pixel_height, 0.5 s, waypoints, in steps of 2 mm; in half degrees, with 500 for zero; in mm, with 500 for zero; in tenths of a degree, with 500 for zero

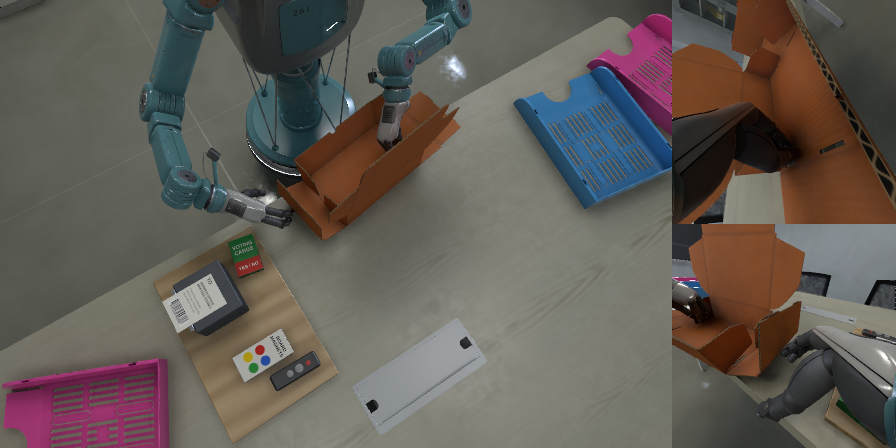R -145 955 389, 47 79 39, 75 -12 -65, 78, tips 15 0 124, 21 93 126, 4 93 125. L 160 976 547, 40 89 -20, 42 2 91, 0, tips 13 -39 124, 19 -49 124, 3 -52 125. Base. Camera 1744, 0 94 33, 100 0 0

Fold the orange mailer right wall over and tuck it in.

R282188403498532477501t500500500i500500500m500500500 L397151379502500500500t506469486i501515492m501511494
